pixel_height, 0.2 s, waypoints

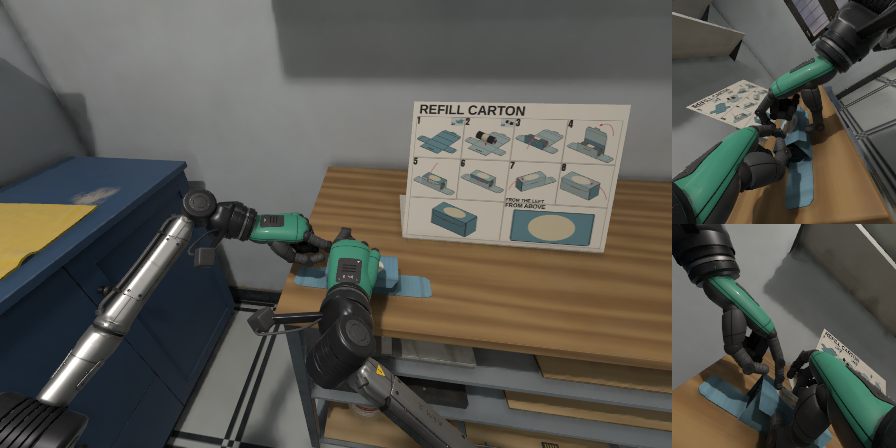R 11 374 363, 9 76 64, 10 -65 76, 35, tips 16 13 111, 15 81 111, 6 44 74, -10 40 66, -22 39 60. L -56 392 385, 38 92 6, -92 38 -12, 0, tips 33 -78 95, 31 -109 121, 6 -41 64, -10 -38 59, -22 -37 55. Base. Camera 427, -1 61 79, 100 2 0

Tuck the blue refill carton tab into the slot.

R345263053500500500499t499500500i500500500m500500500r500500501l500500500 L310268024500501505500t500499499i498518505m500500500r500500500l500500500 B500500500
